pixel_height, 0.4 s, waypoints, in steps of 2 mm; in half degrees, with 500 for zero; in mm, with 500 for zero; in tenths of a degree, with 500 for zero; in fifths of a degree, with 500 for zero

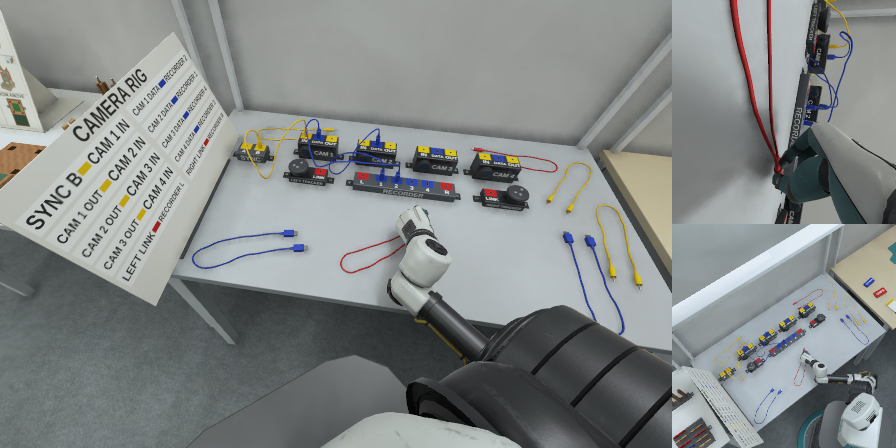R 237 600 440, 65 62 44, -57 0 82, 0, tips 15 37 124, 16 59 126, 7 45 63, -10 41 56, -22 41 51. Base. Head -29 50. Camera 1403, 2 80 60, 100 -3 0

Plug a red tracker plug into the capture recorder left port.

R423226408500500500500t501509498i501491497m500500500r500502500l500500500 B500500500
